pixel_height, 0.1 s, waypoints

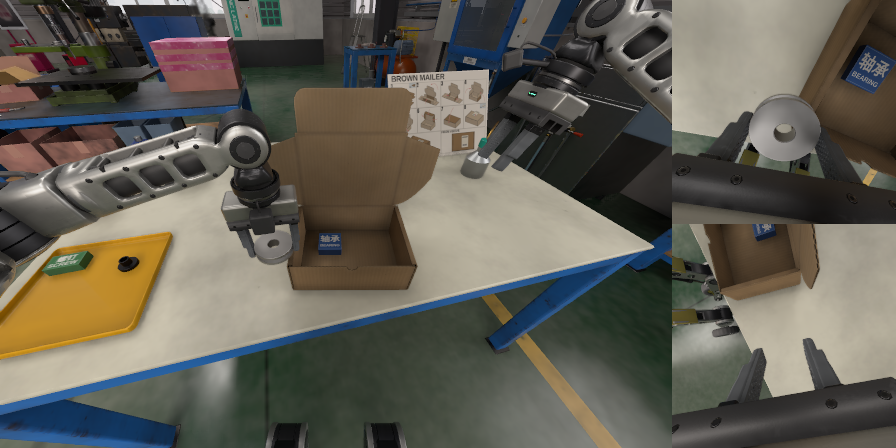R 305 201 406, -34 94 -3, 0 3 100, 45. L -119 326 287, 0 100 0, 98 0 20, 72. Base. Head 0 43. Camera 450, 0 68 73, 100 0 0

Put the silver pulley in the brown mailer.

R492157248500500500501 L290243124500503500490 B500500500 E501500
